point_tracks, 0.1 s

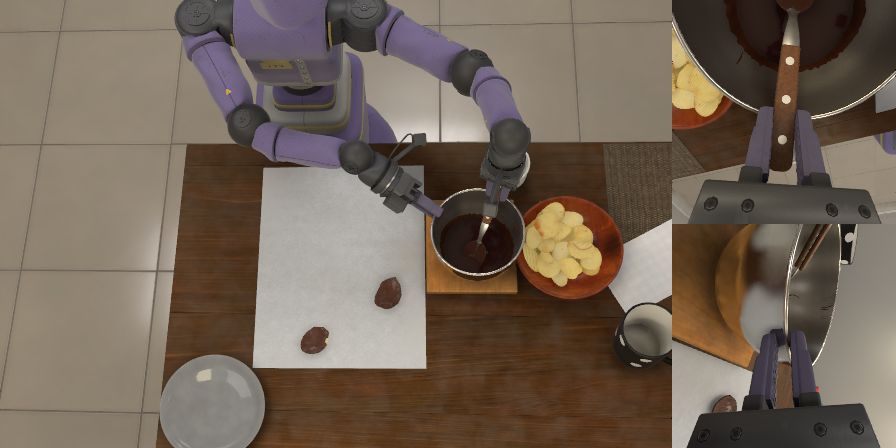R 182 -24 1762, 82 55 18, 30 -14 -94, 10. L 297 -59 1739, 3 49 87, -90 -38 24, 17. Camera 1762, -8 -36 -93
0: (380.7, 174.0, 1.741)
1: (429.6, 211.2, 1.776)
2: (436.1, 208.7, 1.748)
10: (504.7, 154.9, 1.634)
11: (486.9, 187.0, 1.744)
12: (505.7, 194.4, 1.735)

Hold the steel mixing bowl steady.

0: (381.3, 175.0, 1.743)
1: (430.1, 212.1, 1.779)
2: (436.3, 209.8, 1.751)
10: (504.8, 155.0, 1.634)
11: (491.2, 188.7, 1.742)
12: (501.5, 192.8, 1.737)
